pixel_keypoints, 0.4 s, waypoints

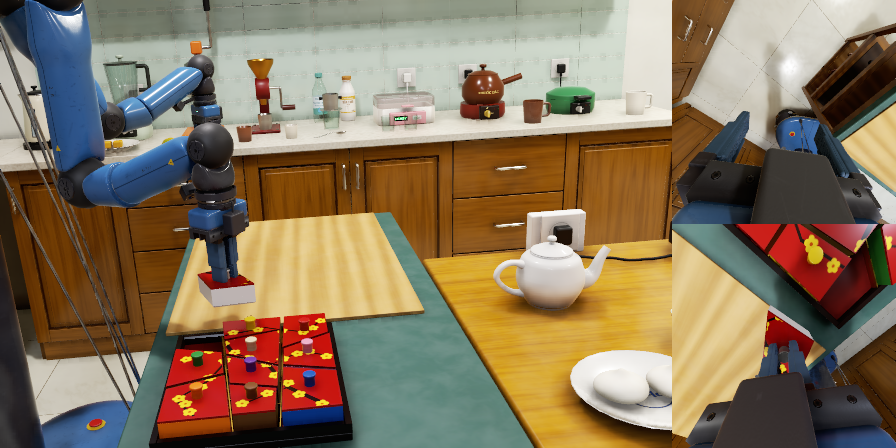R -193 84 1167, 5 95 32, -57 29 -77, 16. L -366 -221 1943, 5 95 30, 57 22 -79, 94. Base. Camera 531, -5 -95 -31

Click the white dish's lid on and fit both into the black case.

R359501406374606401361611415 L369322500 B500500500
